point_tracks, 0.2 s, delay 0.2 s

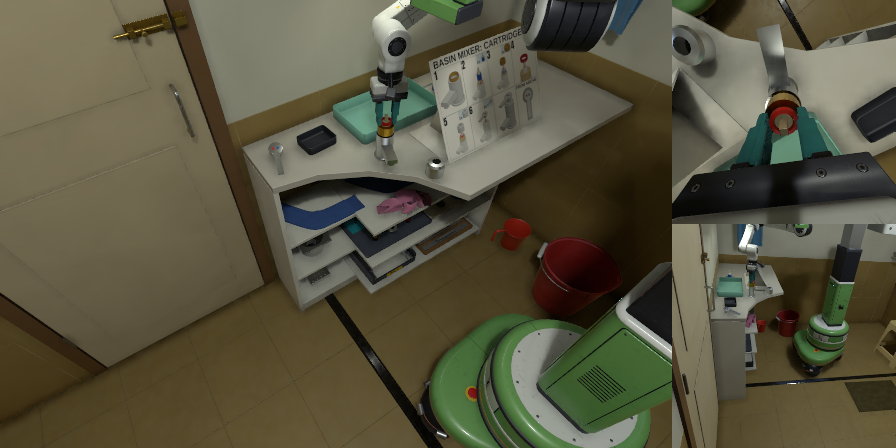R 145 -304 1099, 3 65 76, -99 11 -5, 33. Base. Camera 1587, -4 -64 -77
0: (388.5, 79.1, 1.007)
1: (394.4, 117.0, 1.100)
2: (376.2, 118.8, 1.097)
base: (0.000, 0.000, 0.000)

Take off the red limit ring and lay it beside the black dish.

0: (380.9, 63.2, 0.969)
1: (386.8, 104.1, 1.062)
2: (369.6, 105.4, 1.060)
